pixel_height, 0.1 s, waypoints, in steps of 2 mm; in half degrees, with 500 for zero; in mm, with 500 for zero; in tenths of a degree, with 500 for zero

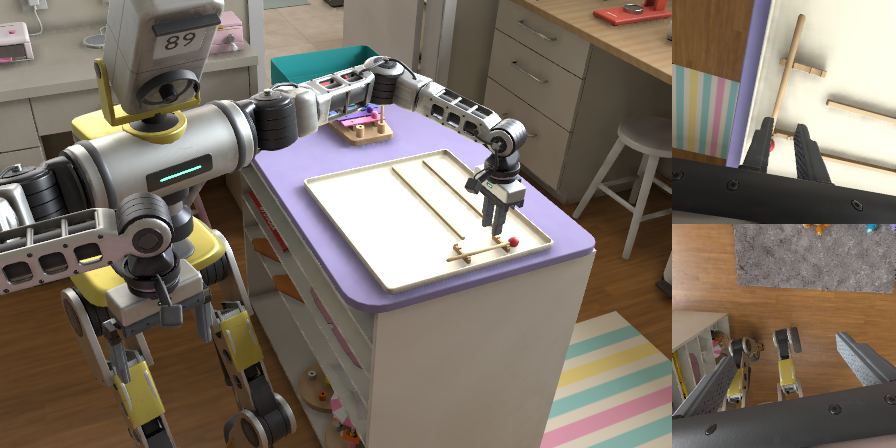R -215 701 691, 0 100 0, -77 0 -63, 110. L 347 866 1236, 1 100 1, -45 -1 89, 24. Base. Camera 1719, 1 58 82, 100 -2 0

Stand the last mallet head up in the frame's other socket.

R163351509 L493234418498504501500 B501500500
